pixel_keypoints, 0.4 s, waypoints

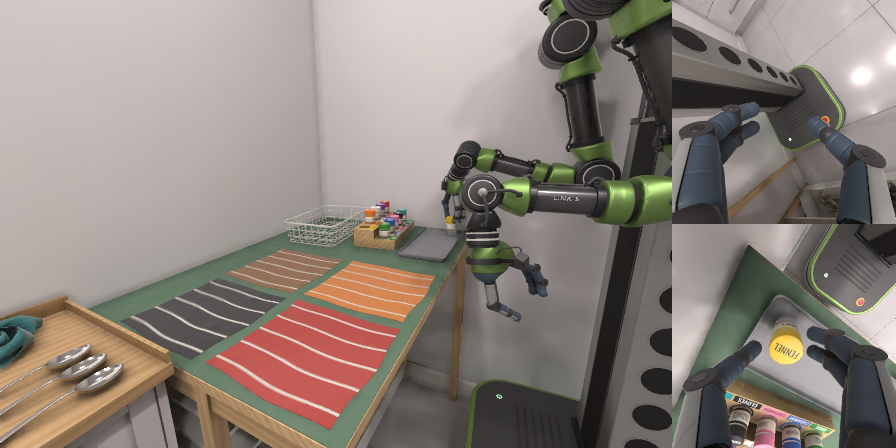R 429 -27 1147, 4 97 25, 17 24 -95, 49, tips 0 -34 145, 12 33 146, -12 33 147. L 380 156 625, 66 74 11, -72 67 -18, 53, tips 0 35 146, 12 -34 146, -12 -34 146. Base. Camera 1127, -4 -97 -25

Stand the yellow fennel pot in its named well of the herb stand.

R616441501610487496618492505t500504500i500496500m500495500 L651549500674635499699593501t500500500i500500500m500500500
